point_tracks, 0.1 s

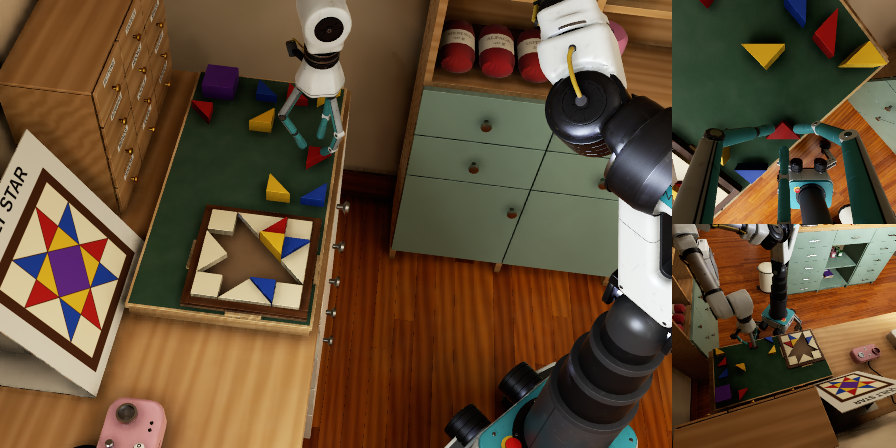R -38 -153 1499, -7 61 79, 99 -8 15, 33, tips 0 -23 199, 20 11 199, -20 12 199. Base. Camera 1165, 6 -61 -79
0: (317.9, 94.0, 1.405)
1: (300.8, 142.3, 1.496)
2: (328.7, 140.5, 1.503)
3: (0.000, -0.023, 0.199)
4: (0.020, 0.011, 0.199)
5: (-0.020, 0.012, 0.199)
base: (0.000, 0.000, 0.000)

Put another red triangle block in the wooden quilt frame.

0: (317.0, 99.7, 1.414)
1: (300.1, 147.4, 1.504)
2: (327.8, 145.5, 1.512)
3: (0.000, -0.022, 0.199)
4: (0.019, 0.011, 0.199)
5: (-0.019, 0.011, 0.199)
